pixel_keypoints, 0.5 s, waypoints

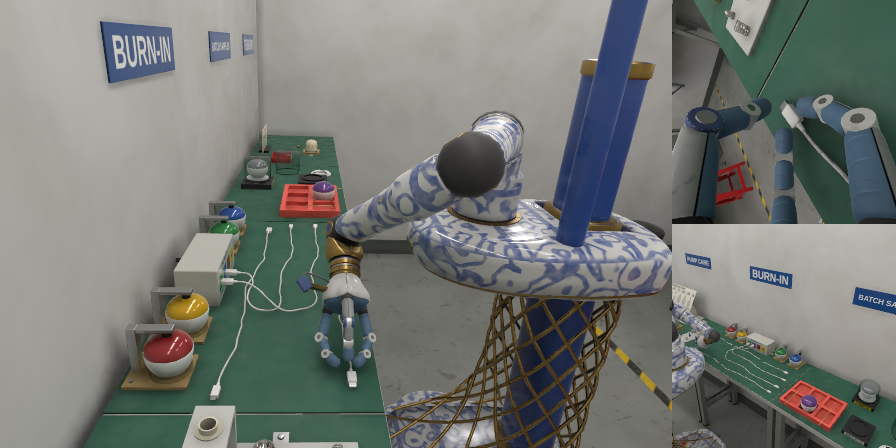R 19 227 779, 1 84 -55, -5 55 84, 27, tips 0 -22 146, 19 11 147, -18 11 146. Base. Camera 535, 4 -93 -37

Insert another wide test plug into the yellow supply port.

R512611494516703497514713492t500500500i500500500m500500500 B500500500
